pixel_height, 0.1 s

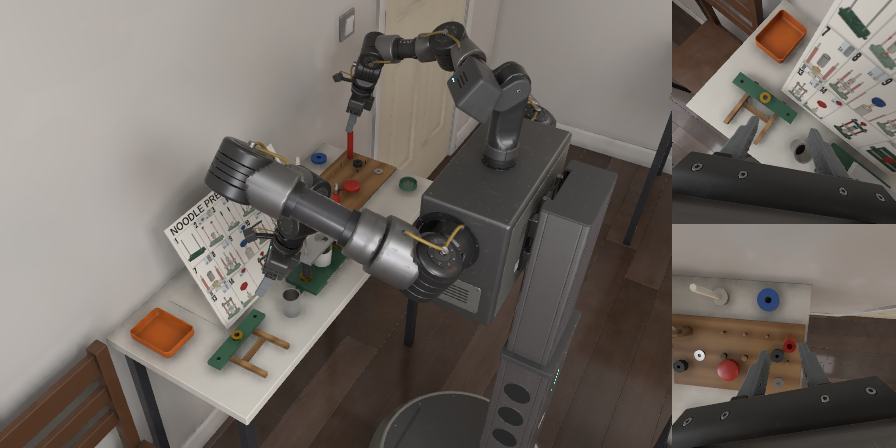R 42 1176 1825, -23 97 6, 25 0 97, 40. L -173 1139 1113, -43 90 5, 11 0 99, 68. Base. Camera 1322, 0 66 75, 100 1 0

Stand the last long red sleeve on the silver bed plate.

R350123142501500501500 L263279182500500500500 B500500500
